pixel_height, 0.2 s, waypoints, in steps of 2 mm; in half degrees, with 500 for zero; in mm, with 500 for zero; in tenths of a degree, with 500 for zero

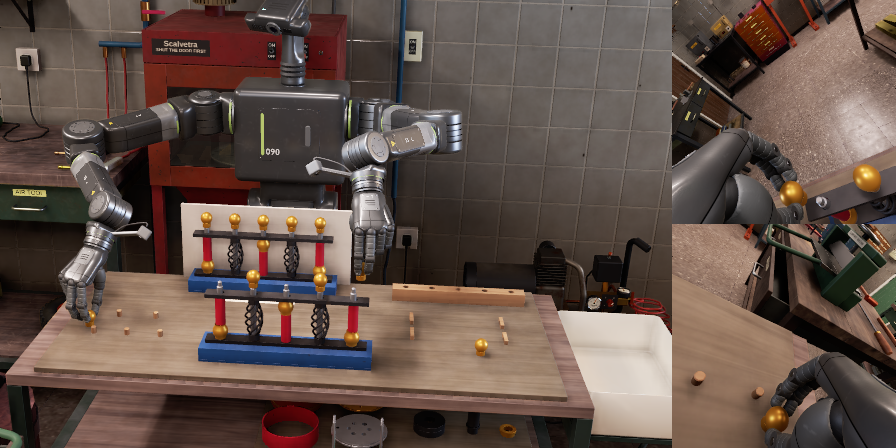R -501 834 1641, -2 100 -5, -41 -5 -91, 19, tips 15 27 124, 24 61 125, 6 61 125, -10 42 56, -22 42 51. L 67 655 1513, 0 100 -5, -11 5 99, 19, tips 16 -28 124, 24 -63 125, 7 -62 125, -10 -43 56, -22 -42 51. Base. Camera 1755, 1 35 94, 100 -3 0

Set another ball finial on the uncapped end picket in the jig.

R087312461500500500485t501512497i499494498m500494497r500500500l500500500 L359266548500500500485t502488497i499507498m500505498r500500500l500500500 B500500500
